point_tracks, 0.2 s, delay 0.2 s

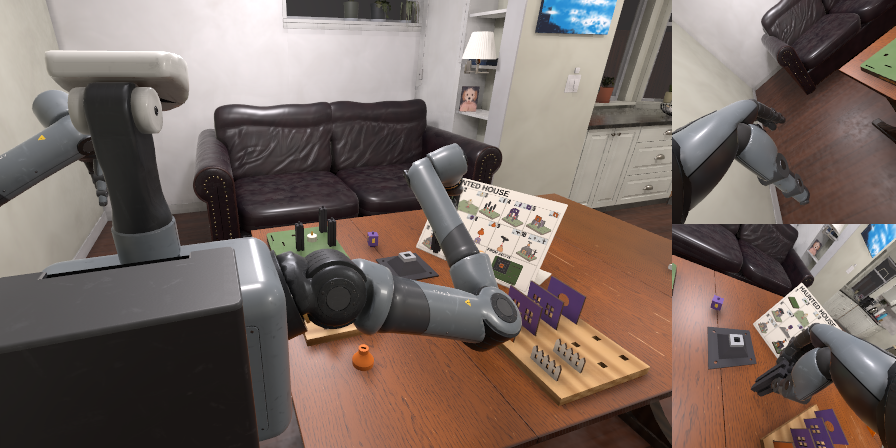R 282 -11 1002, 2 89 46, 41 -42 81, 19, tips 17 29 123, 25 65 124, 6 64 124, -14 43 57. L -540 -76 878, -1 91 42, 31 40 -86, 96, tips 17 13 122, 29 -106 123, 6 -107 125, -18 -107 121. Base. Camera 673, 1 -91 -42
0: (443.6, 177.1, 0.948)
1: (437.4, 222.0, 0.987)
2: (440.0, 216.0, 1.018)
3: (0.017, 0.029, 0.123)
4: (0.025, 0.065, 0.124)
5: (0.006, 0.064, 0.124)
6: (-0.014, 0.043, 0.057)
10: (94.2, 140.5, 0.828)
11: (101.9, 199.5, 0.828)
12: (112.6, 183.6, 0.928)
13: (0.017, 0.013, 0.122)
14: (0.029, -0.106, 0.123)
15: (0.006, -0.107, 0.125)
16: (-0.018, -0.107, 0.121)
base: (0.000, 0.000, 0.000)

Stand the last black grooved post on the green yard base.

0: (407.1, 169.0, 0.990)
1: (403.4, 211.3, 1.035)
2: (404.4, 207.7, 1.056)
3: (0.022, 0.064, 0.108)
4: (0.024, 0.048, 0.118)
5: (0.006, 0.047, 0.117)
6: (-0.013, 0.043, 0.057)
10: (94.0, 140.5, 0.828)
11: (101.7, 199.5, 0.828)
12: (112.5, 183.7, 0.928)
